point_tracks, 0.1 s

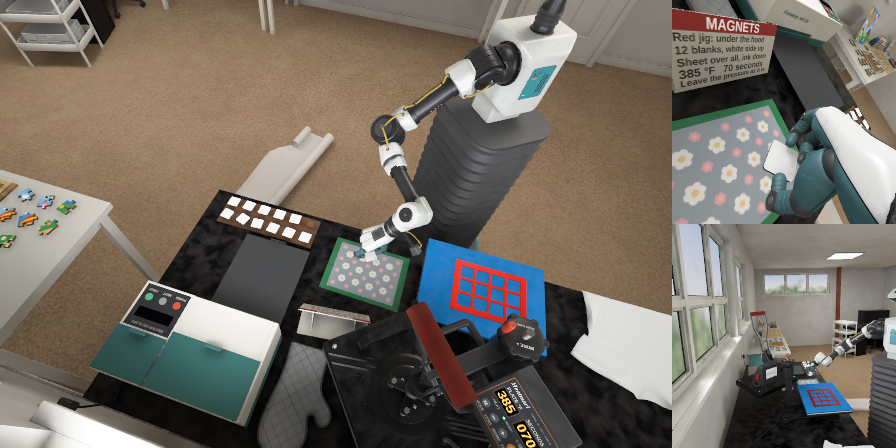R 112 105 1172, -8 51 86, -96 19 -20, 22, tips 16 21 107, 17 71 108, 6 45 64, -10 41 58, -22 41 52. Base. Camera 1124, 4 -56 -83
0: (374.5, 237.4, 1.069)
1: (374.2, 253.1, 1.176)
2: (362.5, 255.7, 1.167)
3: (0.016, 0.021, 0.107)
4: (0.017, 0.071, 0.108)
5: (0.006, 0.045, 0.064)
6: (-0.010, 0.041, 0.058)
7: (-0.022, 0.041, 0.052)
base: (0.000, 0.000, 0.000)

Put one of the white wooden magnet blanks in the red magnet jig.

0: (391.4, 242.6, 1.043)
1: (387.5, 258.8, 1.148)
2: (380.3, 261.3, 1.141)
3: (0.016, 0.025, 0.105)
4: (0.018, 0.066, 0.107)
6: (-0.010, 0.042, 0.057)
7: (-0.021, 0.041, 0.052)
